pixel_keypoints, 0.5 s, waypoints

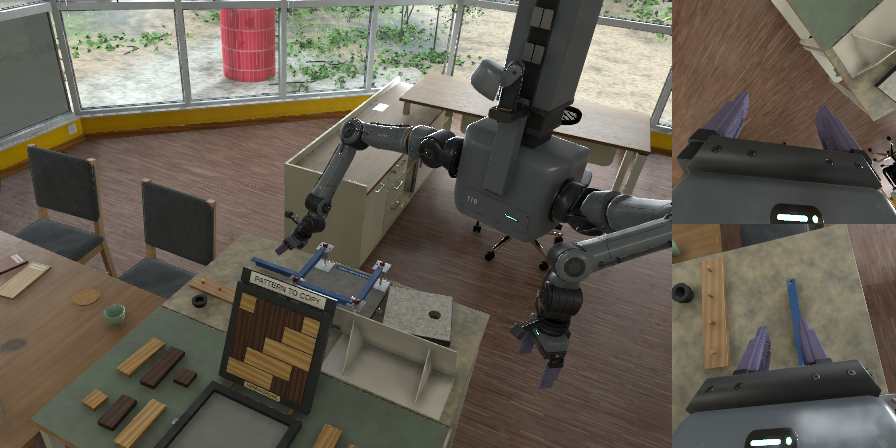R -211 94 2134, -62 46 64, 43 -48 76, 42. L 463 328 1258, -6 83 55, -15 -55 82, 94. Base. Camera 1413, 5 -83 -55

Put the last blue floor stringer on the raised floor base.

R455525534435550533443538533 L711653500 B500500500
